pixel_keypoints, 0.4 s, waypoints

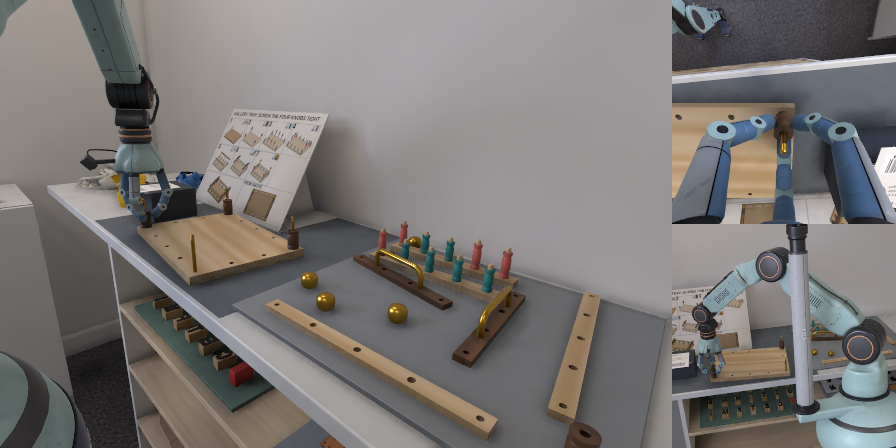R -413 -25 828, -3 95 30, -17 -30 94, 23, tips 0 -21 146, 16 10 146, -16 10 146. Base. Camera 284, 3 -95 -30

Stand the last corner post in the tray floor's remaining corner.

R302389495306478491313469499t500498500i503501500m497502500 B500500500
